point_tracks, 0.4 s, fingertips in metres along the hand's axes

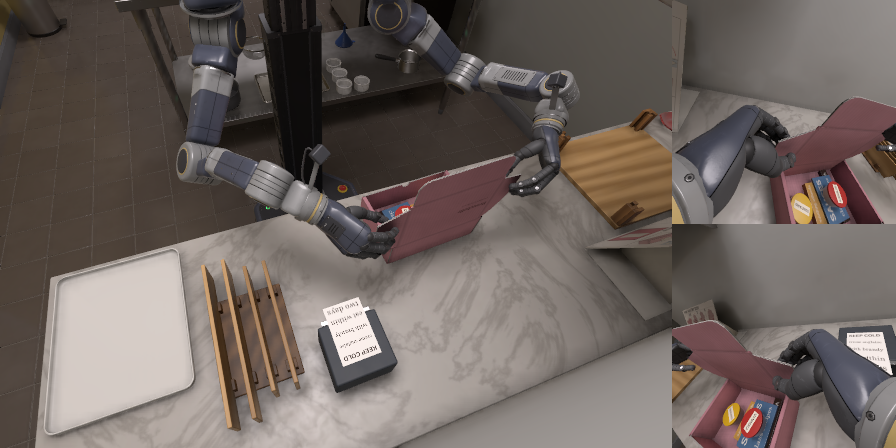R 99 6 682, 77 -1 64, 42 76 -49, 14, tips 15 32 124, 21 61 125, 4 61 125, -12 62 121, -28 64 109. L 372 -91 753, -79 58 20, -43 -76 49, 16, tips 15 -30 124, 21 -61 125, 4 -62 125, -13 -62 122, -27 -63 109. Base. Camera 1567, 3 -55 -83
0: (338.7, 227.5, 0.606)
1: (382.0, 219.4, 0.690)
2: (390.7, 233.0, 0.674)
3 thumb: (0.015, 0.032, 0.124)
4 index: (0.021, 0.061, 0.125)
5 middle: (0.004, 0.061, 0.125)
6 ring: (-0.012, 0.062, 0.121)
7 little: (-0.028, 0.064, 0.109)
10: (561.4, 145.2, 0.729)
11: (504.0, 174.4, 0.762)
12: (515.5, 186.3, 0.744)
13 thumb: (0.015, -0.030, 0.124)
14 index: (0.021, -0.061, 0.125)
15 middle: (0.004, -0.062, 0.125)
16 ring: (-0.013, -0.062, 0.122)
17 little: (-0.027, -0.063, 0.109)
base: (0.000, 0.000, 0.000)

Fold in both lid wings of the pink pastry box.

0: (338.7, 227.6, 0.606)
1: (383.7, 222.0, 0.687)
2: (389.0, 230.3, 0.677)
3 thumb: (0.015, 0.038, 0.124)
4 index: (0.021, 0.052, 0.126)
5 middle: (0.004, 0.053, 0.125)
6 ring: (-0.012, 0.054, 0.122)
7 little: (-0.028, 0.055, 0.109)
10: (561.4, 145.2, 0.729)
11: (506.0, 176.4, 0.759)
12: (513.4, 184.1, 0.748)
13 thumb: (0.015, -0.036, 0.124)
14 index: (0.021, -0.052, 0.126)
15 middle: (0.004, -0.053, 0.125)
16 ring: (-0.013, -0.054, 0.122)
17 little: (-0.027, -0.057, 0.109)
